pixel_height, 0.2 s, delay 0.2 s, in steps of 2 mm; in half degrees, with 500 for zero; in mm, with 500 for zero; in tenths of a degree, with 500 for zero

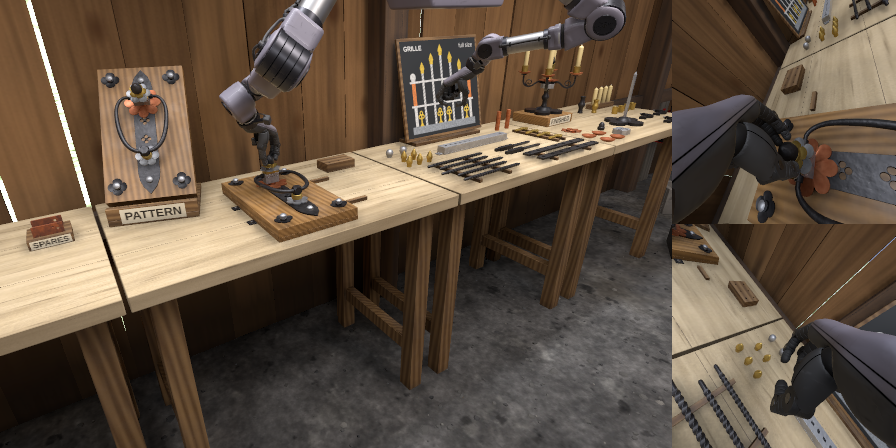R 398 290 1540, 0 100 0, -84 0 55, 14, tips 16 26 108, 23 66 110, 5 43 74, -11 40 66, -27 38 59. L -212 378 1267, 1 100 5, -37 5 -93, 32, tips 15 -23 125, 23 -71 126, 5 -70 125, -11 -40 66, -27 -37 60. Base. Camera 1323, -1 43 90, 100 3 0

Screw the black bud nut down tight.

R451106516t500500500i500500500m500500500r500500500 L268157473497436498499t500500500i500500500m500500500r500500500l500500499 B500500500
